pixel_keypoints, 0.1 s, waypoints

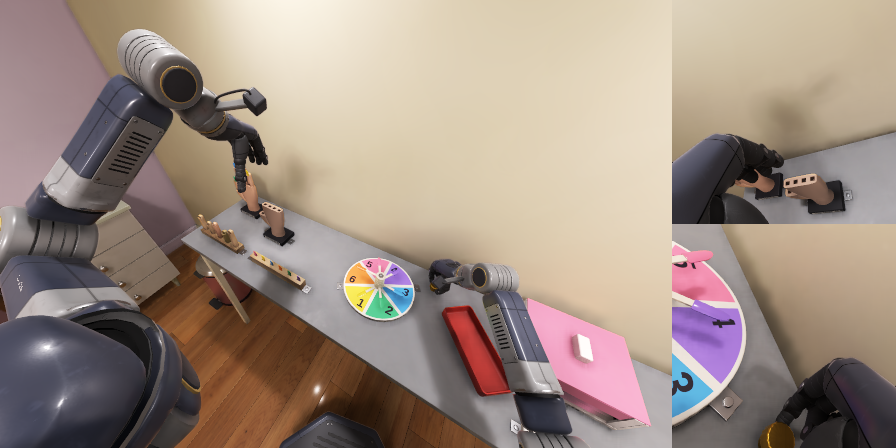R 317 196 716, 0 73 68, -13 -68 72, 12, tips 15 28 124, 16 66 125, 6 44 71, -10 40 62, -21 39 56. L -187 -116 504, 0 73 68, -14 68 -72, 96, tips 15 12 123, 21 -106 124, 4 -106 125, -13 -107 122, -28 -104 102. Base. Camera 655, 0 -73 -68

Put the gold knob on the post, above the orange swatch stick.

R605548475595588485591579473t500511498i501490497m500500496r500500496l500501498 L400338499405443500426404499 B500501500
